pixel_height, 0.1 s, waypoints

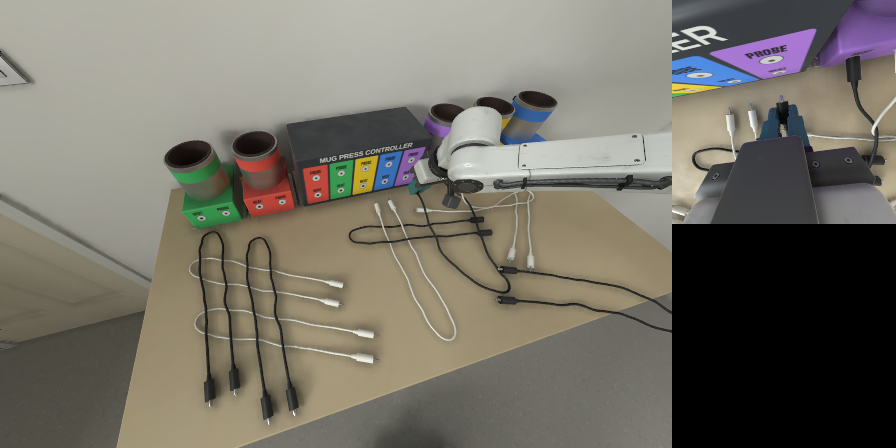R 218 437 433, -10 93 36, 97 0 26, 15. Base. Head -14 54. Camera 495, 0 81 58, 100 0 0

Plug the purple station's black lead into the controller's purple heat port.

R412184050501500500485 B500500500 E499500
